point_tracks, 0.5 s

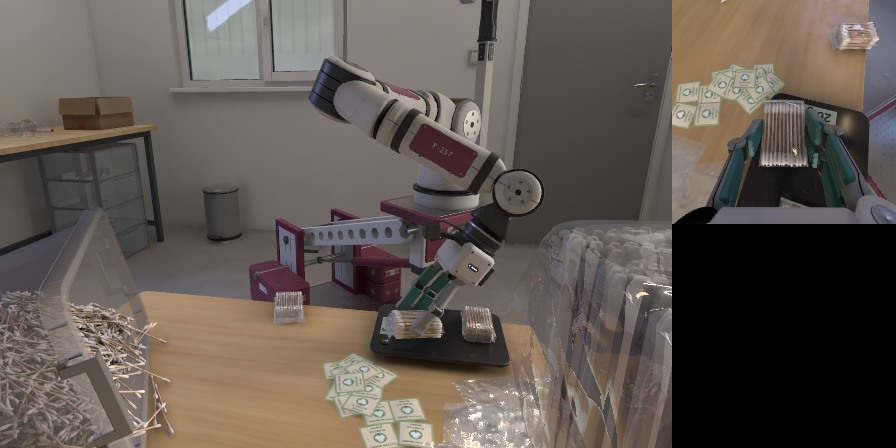R 131 147 743, -58 79 21, -5 -29 96, 52. Camera 429, -1 -96 -29
0: (463.0, 256.8, 0.718)
1: (420.8, 325.1, 0.709)
2: (411.2, 303.8, 0.777)

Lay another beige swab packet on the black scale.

0: (481.9, 270.1, 0.722)
1: (439.3, 335.8, 0.721)
2: (430.4, 318.0, 0.776)
